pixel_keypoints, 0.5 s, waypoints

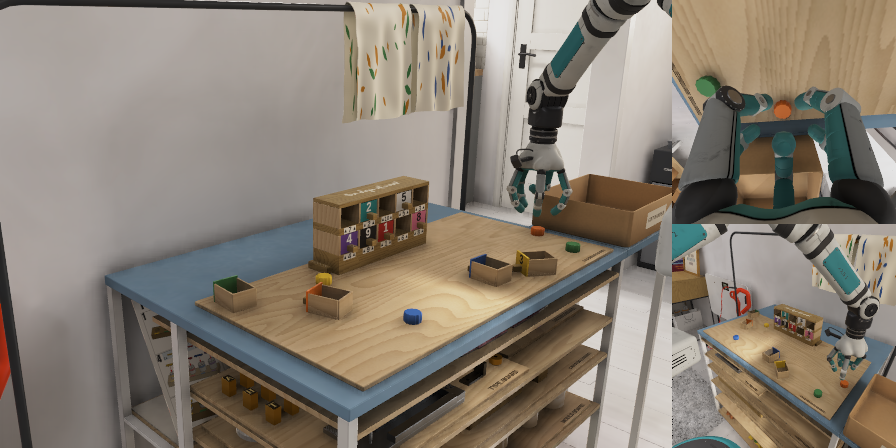R 458 -40 1530, -1 96 30, 22 -29 93, 49, tips 0 -35 146, 33 -11 146, 24 33 147, 12 -17 93, -39 -12 147. Base. Camera 487, 1 -96 -30

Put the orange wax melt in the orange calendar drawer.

R707395506701478504702467507t500500499i501500500m500500500r500500500l500500500
